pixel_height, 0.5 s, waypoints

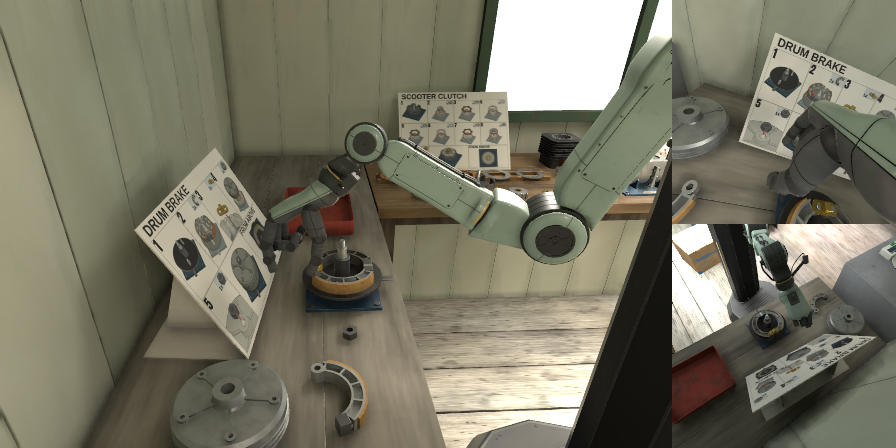R -83 436 687, -5 97 -25, -98 0 17, 34, tips 19 20 149, 20 93 150, 8 53 89, -13 48 79. Camera 575, 0 45 89, 100 0 0

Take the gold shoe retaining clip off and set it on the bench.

R316233143529482497501t500500500i500500500m500500500r500500500
